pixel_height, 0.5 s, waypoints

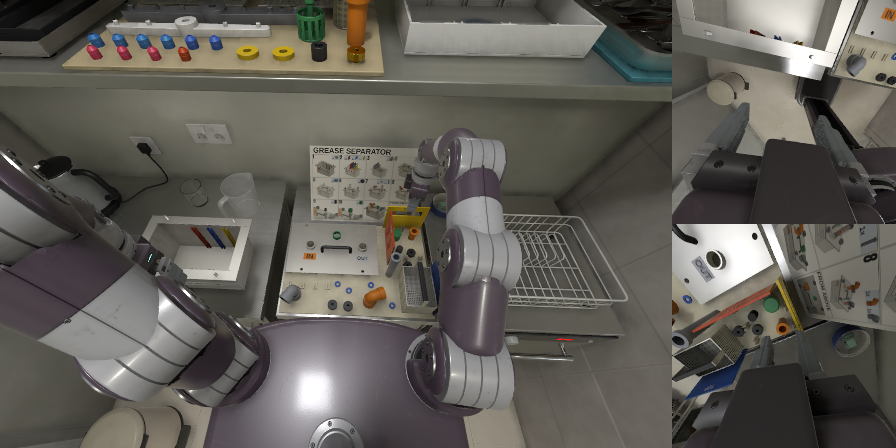R 259 700 550, 0 100 0, 29 0 96, 34. L -391 543 217, 0 100 1, 100 0 -3, 94. Base. Camera 867, 0 83 55, 100 0 0

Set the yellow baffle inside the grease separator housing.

R411200145501472500500 L156278324 B500500500
